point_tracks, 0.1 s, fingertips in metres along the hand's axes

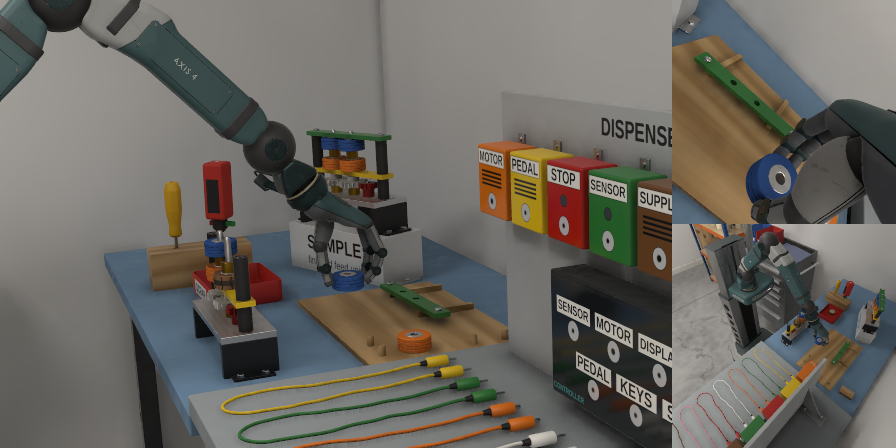R 18 77 1624, 5 98 20, 94 -11 31, 42, tips 15 18 125, 22 75 126, 4 75 125. Base. Camera 1320, -6 -98 -20
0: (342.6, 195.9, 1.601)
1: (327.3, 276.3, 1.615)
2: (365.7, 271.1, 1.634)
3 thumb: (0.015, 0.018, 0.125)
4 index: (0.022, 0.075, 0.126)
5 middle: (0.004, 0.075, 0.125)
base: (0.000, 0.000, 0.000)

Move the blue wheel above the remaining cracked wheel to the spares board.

0: (357.8, 220.6, 1.614)
1: (347.7, 299.5, 1.630)
2: (376.5, 295.1, 1.645)
3 thumb: (0.016, 0.035, 0.122)
4 index: (0.021, 0.064, 0.124)
5 middle: (0.004, 0.069, 0.124)
